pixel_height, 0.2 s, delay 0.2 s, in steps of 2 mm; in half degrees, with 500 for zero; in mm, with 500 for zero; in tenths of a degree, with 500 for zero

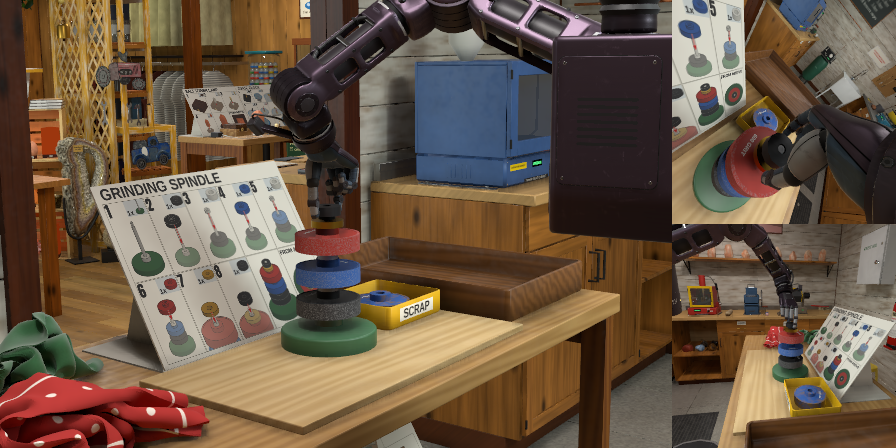R -17 239 1522, 0 100 0, 51 0 86, 37, tips 13 5 105, 13 73 105, 5 36 61, -8 34 53, -18 33 48. Base. Camera 1325, 0 17 99, 100 2 0

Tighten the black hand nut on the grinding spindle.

R327207543500413500499t500500500i500500500m500500502r500500503l500500500 B500500500
